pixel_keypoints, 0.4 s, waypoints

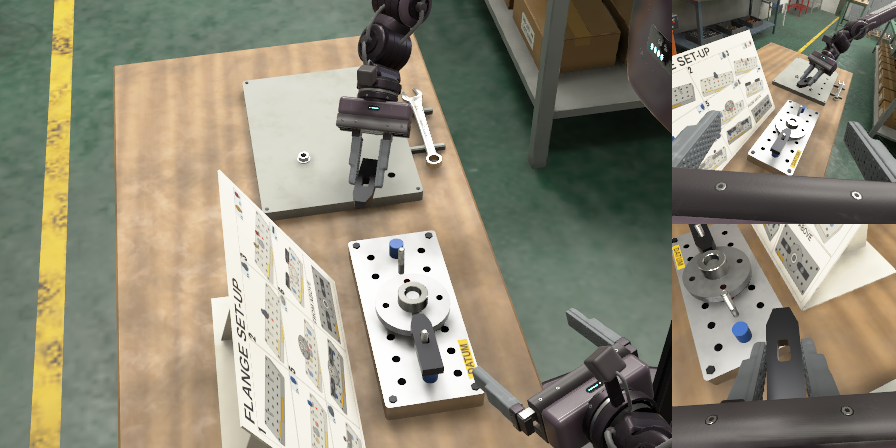R 47 -71 1628, -14 99 -6, -98 -13 18, 29. L 201 130 1082, -45 -39 80, 85 -47 25, 110. Base. Camera 1208, -4 -70 -71

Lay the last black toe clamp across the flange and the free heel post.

R551381455568497456554500450 L769780500742641500642736500 B500500500
